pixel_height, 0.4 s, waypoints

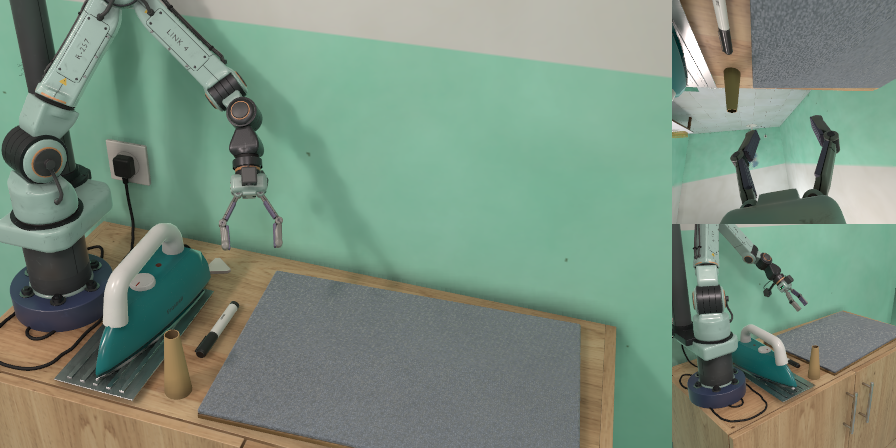R -114 663 977, 9 70 -71, 99 3 16, 65. Camera 864, 1 54 84, 100 -2 0

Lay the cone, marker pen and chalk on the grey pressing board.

R181328094495543497500
